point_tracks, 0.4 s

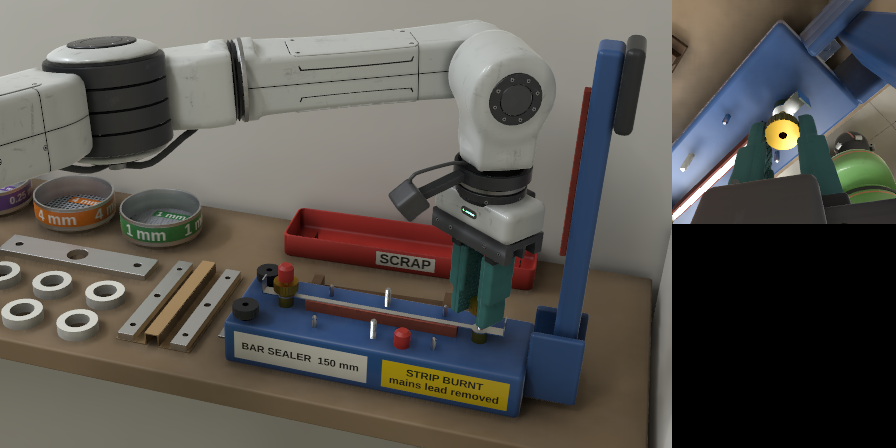R 136 77 966, -3 88 48, 61 39 -69, 23. Camera 618, 3 -88 -48
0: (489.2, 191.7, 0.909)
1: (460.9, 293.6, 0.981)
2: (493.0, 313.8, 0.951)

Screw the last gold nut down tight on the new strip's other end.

0: (488.3, 201.6, 0.913)
1: (468.6, 307.6, 0.977)
2: (483.3, 317.1, 0.963)
